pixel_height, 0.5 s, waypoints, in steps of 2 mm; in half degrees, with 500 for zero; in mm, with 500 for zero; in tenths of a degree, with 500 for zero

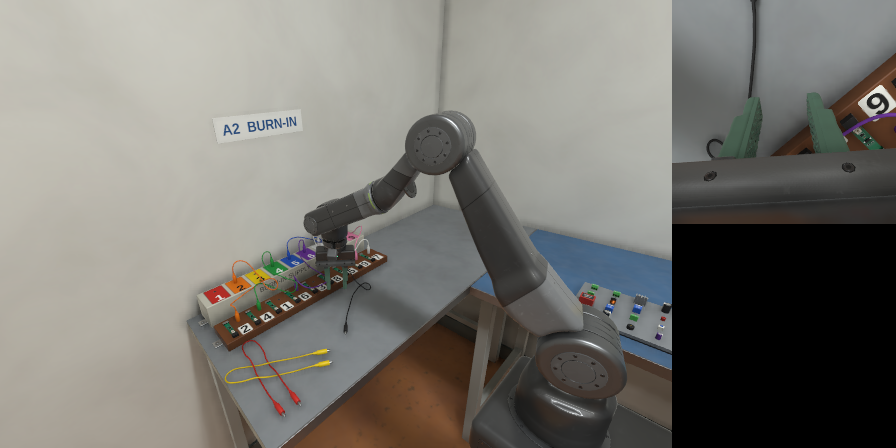R -34 522 768, -3 100 -3, -100 -3 -2, 37. Base. Camera 1406, -3 39 92, 100 7 0

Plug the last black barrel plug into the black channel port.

R341299441431512501500 B500500500
